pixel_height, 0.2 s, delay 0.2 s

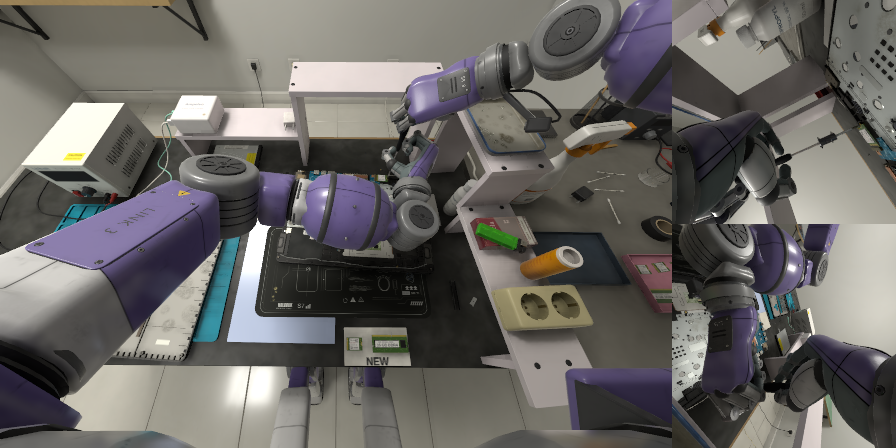R 141 299 375, -13 81 57, -97 0 -22, 5, tips 14 36 124, 24 58 125, 6 55 125, -10 43 56. L 134 360 385, -43 11 89, -89 9 -44, 8, tips 18 -30 106, 18 -64 108, 6 -44 74, -10 -40 65. Base. Head 0 63. Camera 502, 0 89 46, 100 0 0

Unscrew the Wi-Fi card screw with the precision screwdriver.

R408123199500428498495t504521491i498488495m500493497r500500500 L395142141500500500501t500500500i500500500m500500500r500500500 E500499
